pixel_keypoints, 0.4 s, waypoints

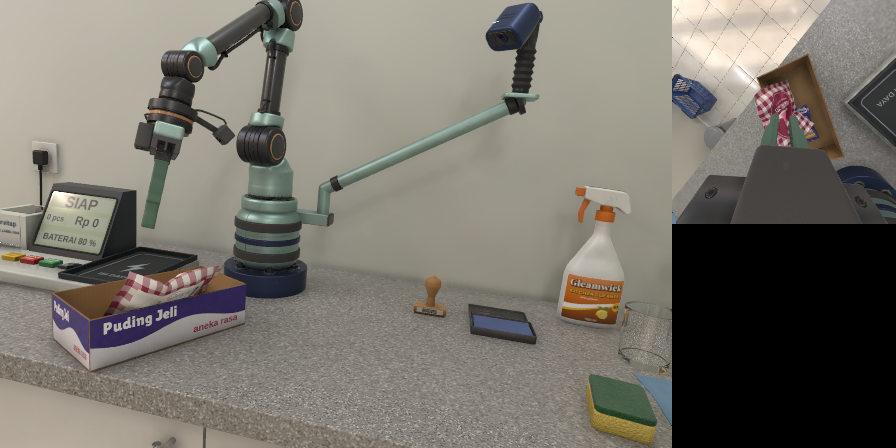R -272 -6 679, -19 98 -6, -39 -2 92, 15. Camera 326, 8 -98 -19

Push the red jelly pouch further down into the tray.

R321376504303494506305494508
